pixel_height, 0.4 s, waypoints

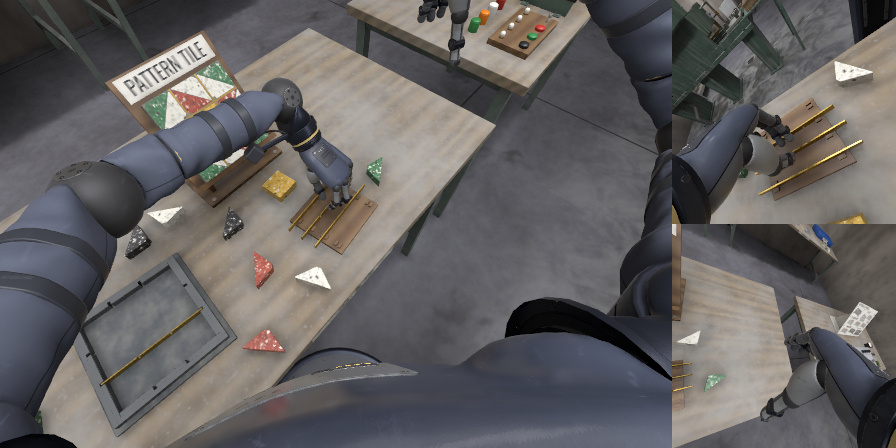R 163 286 496, 0 100 0, -24 0 97, 96, tips 15 -12 123, 21 106 124, 4 106 125, -13 107 122, -28 104 102. L -17 563 370, 0 100 0, -82 0 57, 13, tips 15 -33 125, 24 -60 126, 6 -61 126, -10 -40 66, -22 -39 59. Base. Camera 611, 0 88 48, 100 0 0

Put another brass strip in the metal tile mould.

R439033324 L328204024500500500501t500500500i500500500m500500500r500500500l500500500 B500500500
